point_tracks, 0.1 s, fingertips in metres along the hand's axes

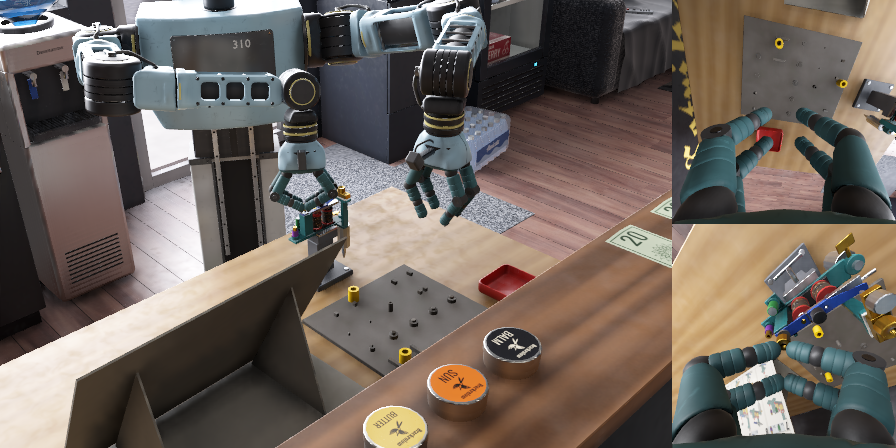R -56 -19 1379, 4 95 30, 100 -5 4, 4, tips 19 -10 108, 19 10 109, -19 7 108, -19 -7 108. L 163 -24 1211, 2 87 49, -79 -29 55, 24, tips 19 20 131, 19 -20 131, -19 -20 131, -19 20 131. Base. Camera 1639, -3 -87 -49
0: (300.3, 146.5, 1.343)
1: (297.2, 212.7, 1.379)
2: (310.5, 212.0, 1.380)
3 thumb: (0.019, -0.010, 0.108)
4 index: (0.019, 0.010, 0.109)
5 middle: (-0.019, 0.007, 0.108)
6 ring: (-0.019, -0.007, 0.108)
10: (442.1, 137.1, 1.152)
11: (426.8, 203.9, 1.223)
12: (451.0, 211.6, 1.199)
13 thumb: (0.019, 0.020, 0.131)
14 index: (0.019, -0.020, 0.131)
15 middle: (-0.019, -0.020, 0.131)
16 ring: (-0.019, 0.020, 0.131)
base: (0.000, 0.000, 0.000)

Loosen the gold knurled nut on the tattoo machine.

0: (300.4, 147.8, 1.345)
1: (298.4, 213.9, 1.380)
2: (309.5, 213.3, 1.381)
3 thumb: (0.019, -0.009, 0.108)
4 index: (0.019, 0.009, 0.109)
5 middle: (-0.019, 0.006, 0.108)
6 ring: (-0.019, -0.005, 0.107)
10: (442.2, 137.3, 1.152)
11: (426.8, 204.0, 1.223)
12: (451.1, 211.8, 1.199)
16 ring: (-0.019, 0.021, 0.131)
